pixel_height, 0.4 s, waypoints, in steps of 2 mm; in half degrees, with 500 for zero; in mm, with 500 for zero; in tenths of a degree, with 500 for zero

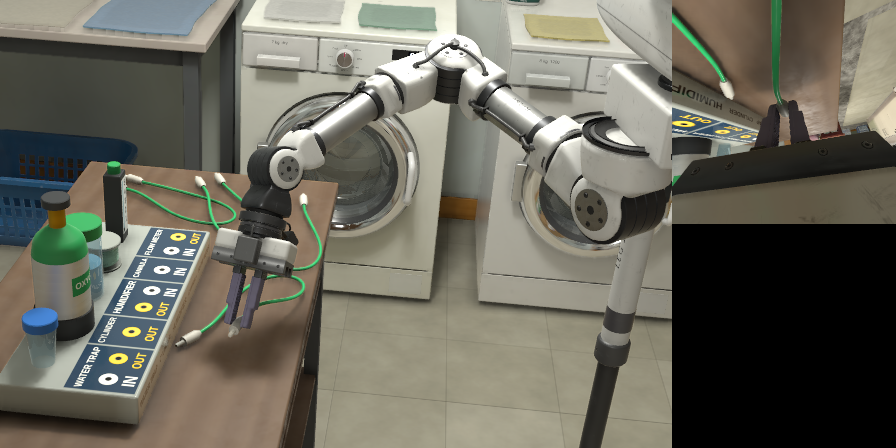R -97 831 1305, -19 81 -56, 95 1 -31, 14. Base. Camera 1735, 2 46 89, 100 -5 0

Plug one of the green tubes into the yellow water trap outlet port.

R203218532524483494486
